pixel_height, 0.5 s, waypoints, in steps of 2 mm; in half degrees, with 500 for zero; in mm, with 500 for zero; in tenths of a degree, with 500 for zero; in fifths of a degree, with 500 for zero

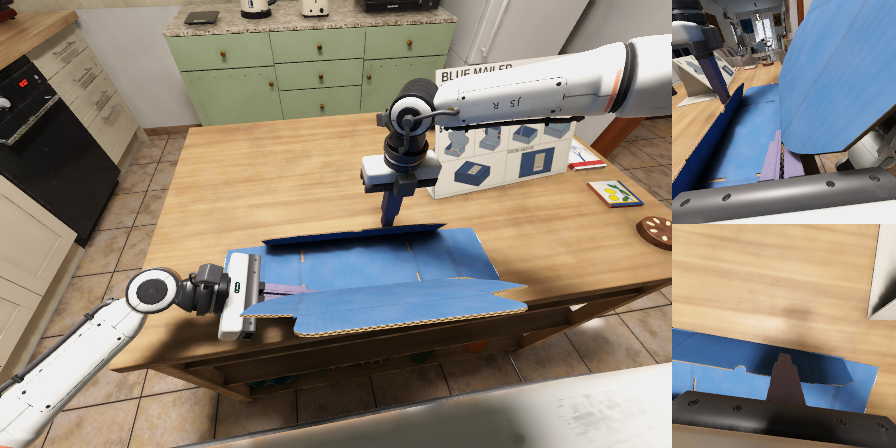R 111 448 363, 0 100 1, 99 0 15, 0. L -27 466 192, 90 43 11, 12 1 -99, 3. Base. Head -9 52. Camera 1359, 0 78 62, 100 0 0

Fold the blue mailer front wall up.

R387225453499500500500 L320298445499497500497 B500500500 E500500
